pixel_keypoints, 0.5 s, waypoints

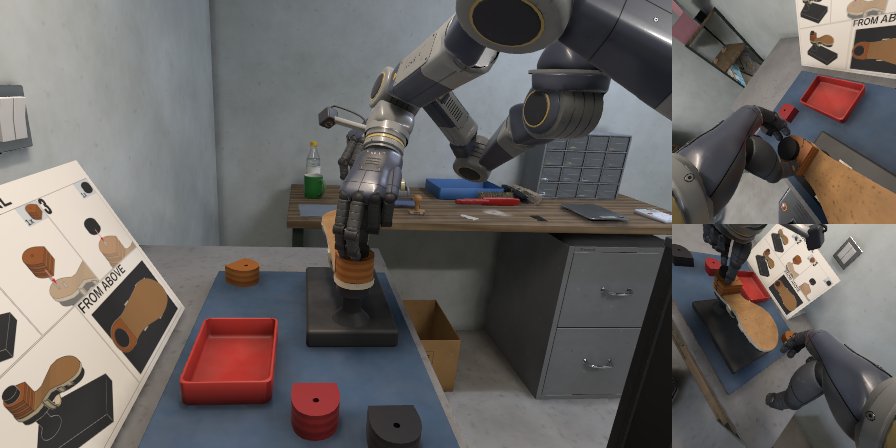R 67 -90 855, -4 95 30, -84 13 -52, 69, tips 15 5 125, 24 89 125, 6 89 125, -10 40 67, -21 39 60. L 29 29 618, -4 95 31, 36 -27 89, 41, tips 14 -18 125, 24 -74 125, 6 -74 125, -10 -42 57, -22 -42 51. Base. Camera 1252, 4 -95 -31

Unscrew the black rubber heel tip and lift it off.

R536340499548430498515434501t500500500i500500500m500500500r500500500l500500500 L524407499541529461497529538t500501500i500499500m500498500r500502508l500501505 B500500500
